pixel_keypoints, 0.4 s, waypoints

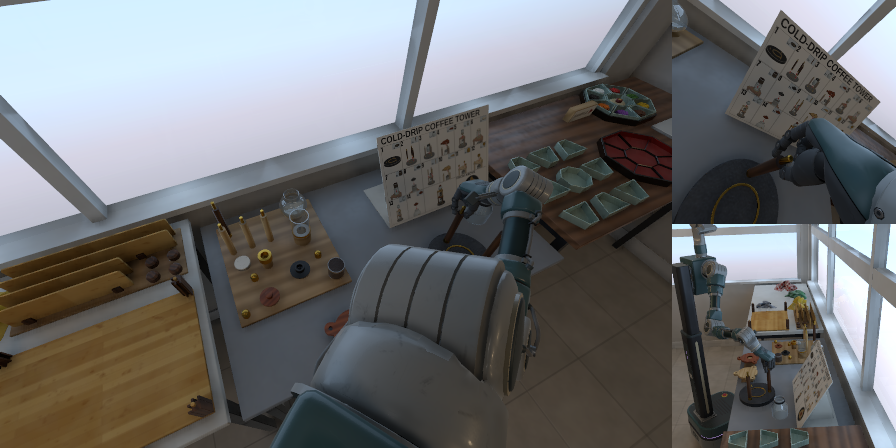R 349 -32 821, 0 62 79, -25 -76 60, 0, tips 4 38 125, 28 57 125, 7 45 70, -10 41 62, -22 41 55. Base. Head -61 53. Camera 804, 0 -60 -80

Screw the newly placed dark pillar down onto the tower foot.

R640435500t513508498i494488496m500500500r500500500l500500500 B500500500 E501500
